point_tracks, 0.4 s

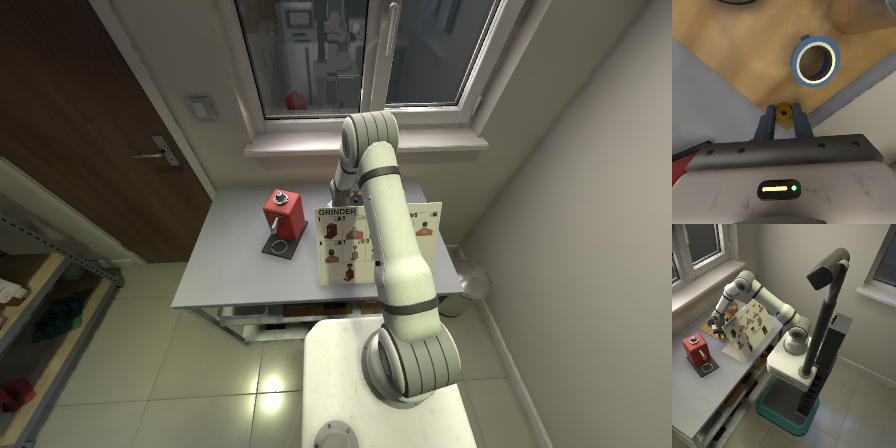R 19 11 981, 0 62 78, 81 46 -37, 24. Base. Camera 1600, 0 -62 -78
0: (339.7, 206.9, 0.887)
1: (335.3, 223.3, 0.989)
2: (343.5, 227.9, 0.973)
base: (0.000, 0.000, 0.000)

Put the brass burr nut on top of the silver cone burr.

0: (339.3, 202.2, 0.869)
1: (335.5, 219.8, 0.969)
2: (342.4, 223.5, 0.957)
